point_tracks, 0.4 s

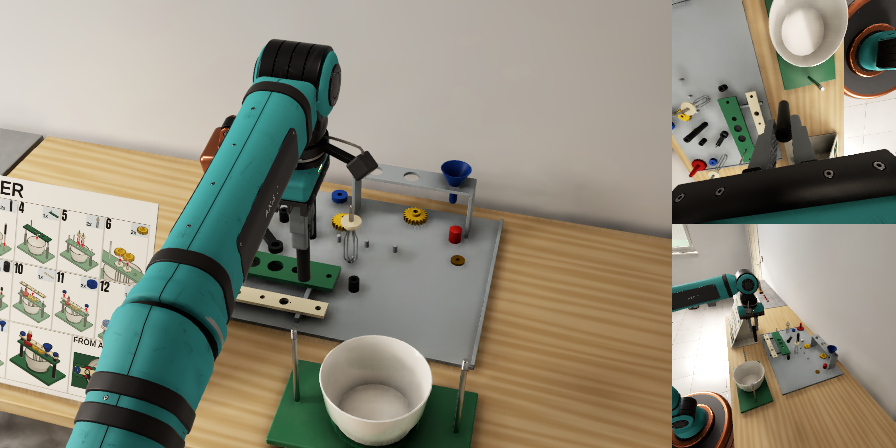R -43 12 1078, 0 78 63, -23 61 -76, 17. Base. Camera 1801, 0 -78 -62
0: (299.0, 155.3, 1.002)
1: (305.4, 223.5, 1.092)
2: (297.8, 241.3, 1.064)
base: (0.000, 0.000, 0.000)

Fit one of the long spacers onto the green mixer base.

0: (286.5, 196.3, 0.953)
1: (293.6, 265.7, 1.040)
2: (286.4, 283.0, 1.015)
